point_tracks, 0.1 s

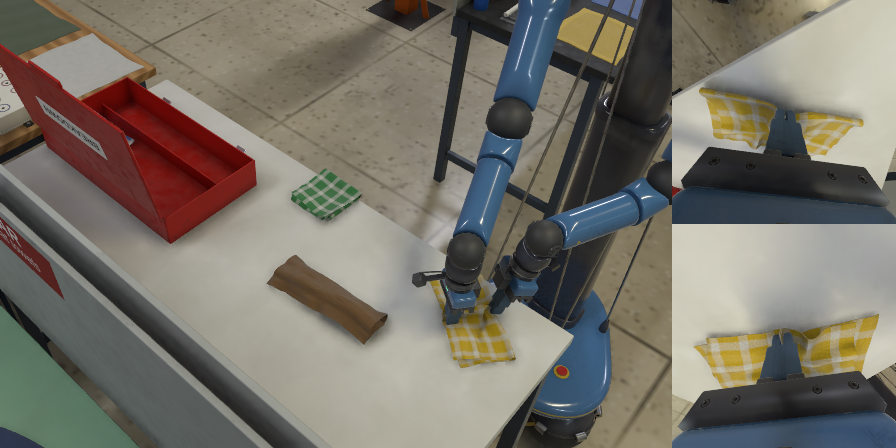R 261 210 1596, -2 69 72, -18 -71 68, 3. L 361 187 1593, -29 70 65, 22 71 -67, 2. Base. Camera 1305, 3 -69 -72
0: (458.3, 282.4, 1.509)
1: (452.3, 320.2, 1.588)
2: (449.3, 312.1, 1.603)
10: (519.9, 270.7, 1.515)
11: (497.4, 309.9, 1.586)
12: (493.7, 302.2, 1.601)
base: (0.000, 0.000, 0.000)

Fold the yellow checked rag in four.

0: (456.3, 280.7, 1.505)
1: (452.2, 317.8, 1.586)
2: (449.6, 310.7, 1.599)
10: (519.6, 270.1, 1.512)
11: (497.1, 308.8, 1.583)
12: (493.8, 301.8, 1.597)
